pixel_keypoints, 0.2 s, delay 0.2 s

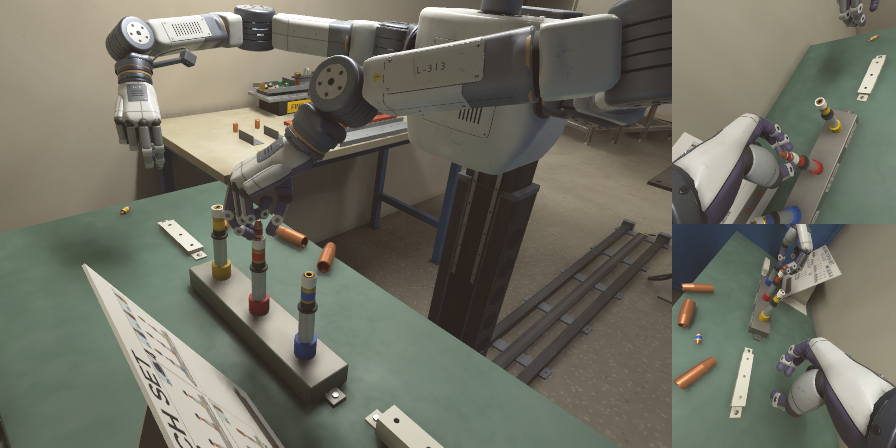R -351 -128 871, -7 87 48, 36 47 -81, 30, tips 15 24 124, 24 69 125, 6 69 125, -10 40 66, -21 39 59. L -107 5 640, -7 87 48, 98 -2 18, 14, tips 15 -32 124, 24 -62 125, 6 -62 125, -10 -41 64, -22 -39 59. Base. Camera 502, 7 -88 -48

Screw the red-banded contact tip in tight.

R310306500318393503319408497t499500500i500500500m500500500r500500500l501500499 L422383502430497514416509489t500500500i500500500m500500500r500501501l500500500 B500500500
